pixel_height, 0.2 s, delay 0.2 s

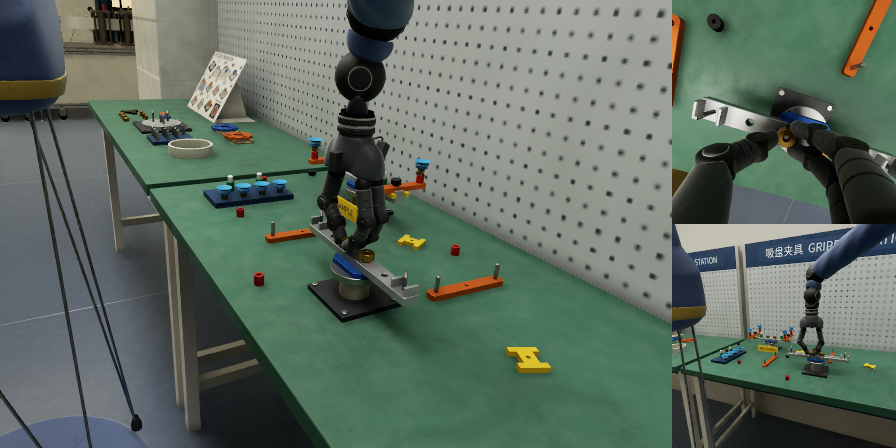R 43 340 780, 0 100 0, 70 0 -71, 11, tips 0 -18 176, 15 17 178, -15 15 178. Base. Camera 446, 2 38 92, 100 -6 0

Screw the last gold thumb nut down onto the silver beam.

R348234107501586500489t500542473i500464481m500468483 B500500500
